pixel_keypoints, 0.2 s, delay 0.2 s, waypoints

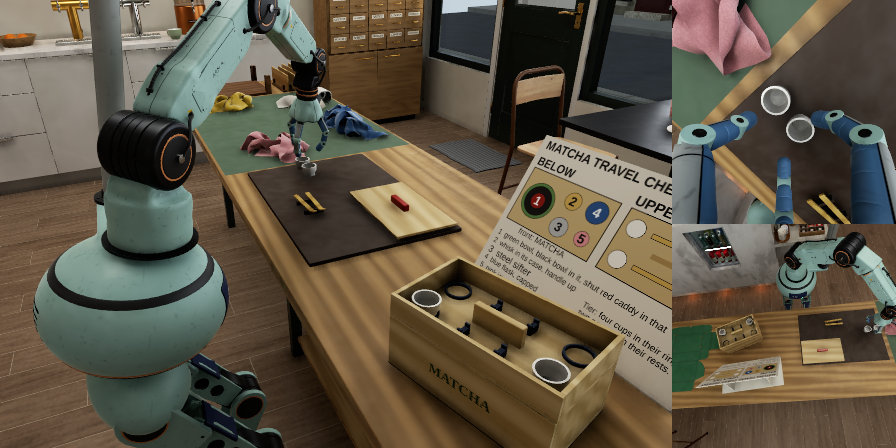R -93 -226 1484, -8 83 55, 67 46 -59, 70, tips 0 -43 147, 37 21 147, -37 21 146. Base. Camera 583, -2 -88 -47

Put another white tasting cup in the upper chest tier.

R467333527456379528476399525t500500500i500500500m500500500 B500500500
